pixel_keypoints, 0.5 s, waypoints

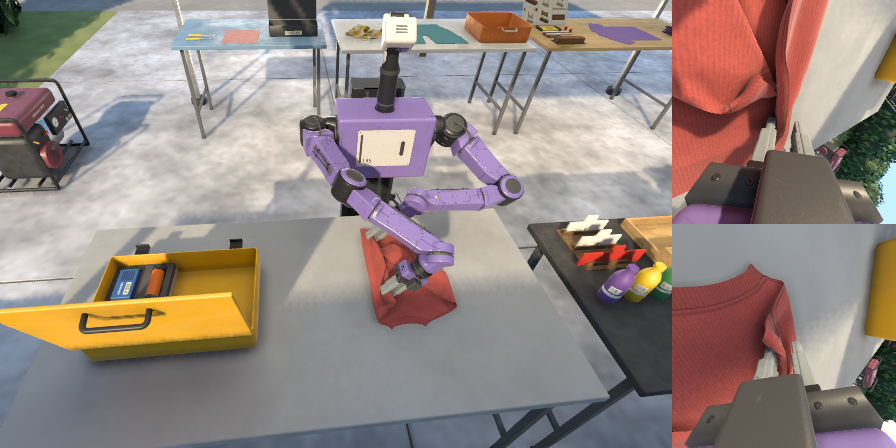R 164 211 1165, -64 59 49, -76 -41 -51, 24. L 132 45 1342, -66 58 48, -75 -42 -52, 24. Base. Camera 999, 3 -71 -70

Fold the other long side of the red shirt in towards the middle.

R582562490558596491549590491 L562483491534508492542516492 B500500499
